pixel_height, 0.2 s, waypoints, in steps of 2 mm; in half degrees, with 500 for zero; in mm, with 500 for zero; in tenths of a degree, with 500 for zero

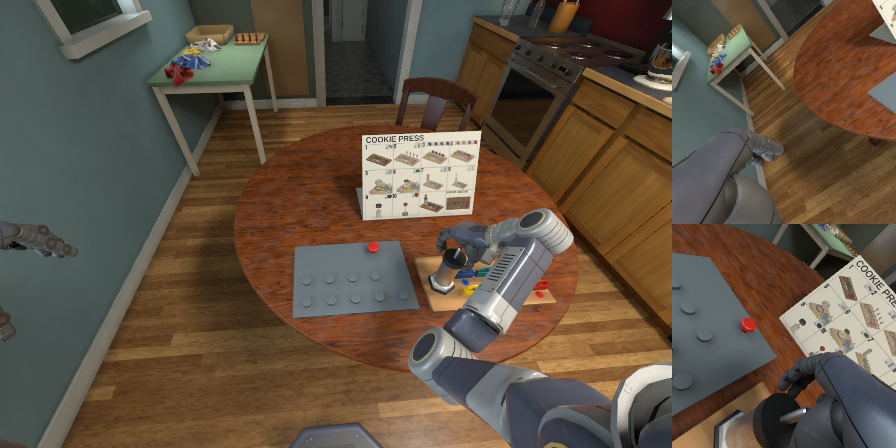R 311 575 418, 0 100 1, -51 -1 86, 61, tips 15 9 125, 24 84 125, 6 84 126, -10 40 66, -21 39 60. L -390 311 179, 0 100 0, 8 0 -100, 96, tips 15 12 123, 21 -106 124, 4 -106 125, -13 -107 122, -28 -104 102. Base. Camera 1473, 0 73 68, 100 0 0

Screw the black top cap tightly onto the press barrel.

R453256449500450501499t500500500i500499500m500501500r500500500l500500500 L036285581
